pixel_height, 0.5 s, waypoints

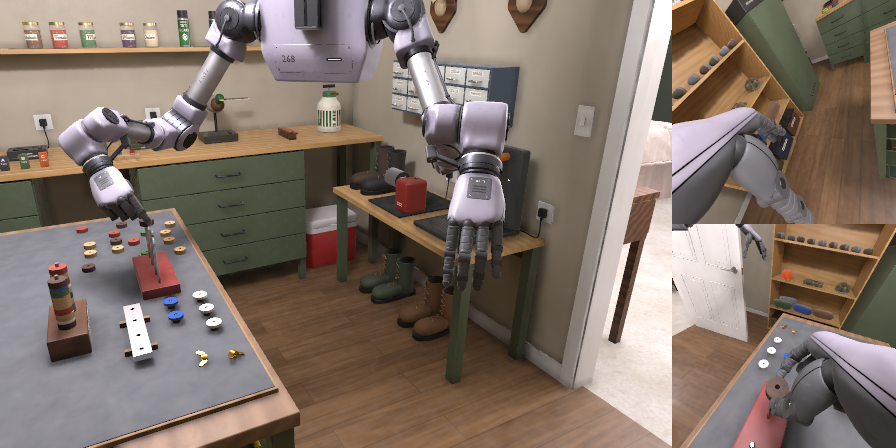R -448 399 1068, 36 90 23, 47 4 -88, 14, tips 15 27 124, 22 66 125, 5 45 63, -12 43 55, -28 40 51. L 190 330 689, 0 100 0, 31 0 95, 96, tips 15 12 123, 26 -105 124, 5 -106 125, -16 -106 122, -40 -102 103. Base. Camera 584, 0 36 93, 100 0 0

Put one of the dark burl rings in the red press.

R149248109500500500486t501511497i499489497m500500500r500499501l500500500 L458262254 B500500500
